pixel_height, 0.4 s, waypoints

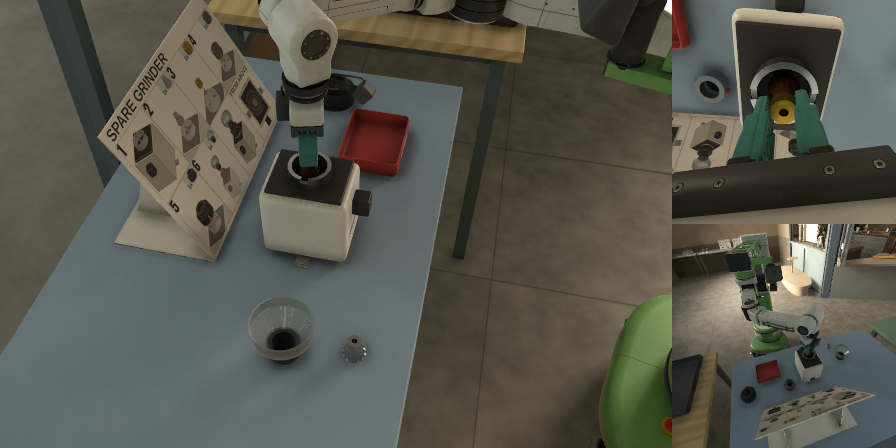R -45 779 836, 0 100 0, 3 0 -100, 24. Camera 981, 0 75 66, 100 0 0

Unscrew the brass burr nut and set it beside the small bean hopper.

R307151201500476500515
